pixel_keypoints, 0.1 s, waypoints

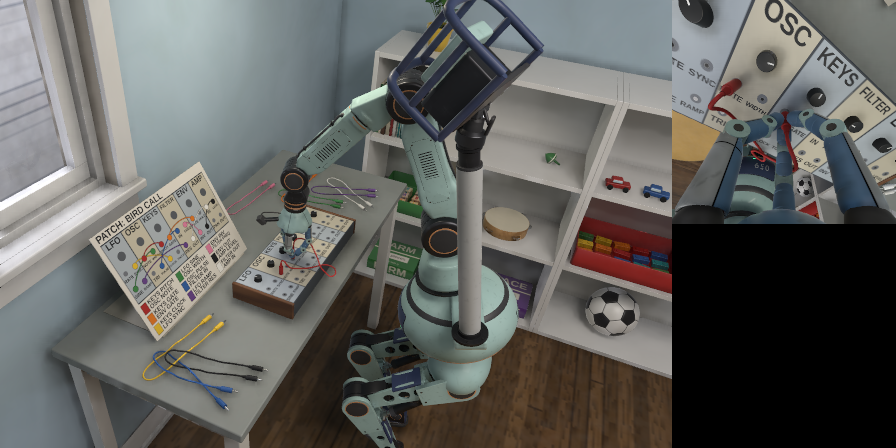R -120 77 1538, -8 81 58, 32 -53 79, 5, tips 0 -9 146, 11 6 147, -9 5 147. Base. Camera 1787, 7 -81 -58

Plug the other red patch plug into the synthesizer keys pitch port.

R458492503454551498459538508t500524484i471482477m529483477 B500500500
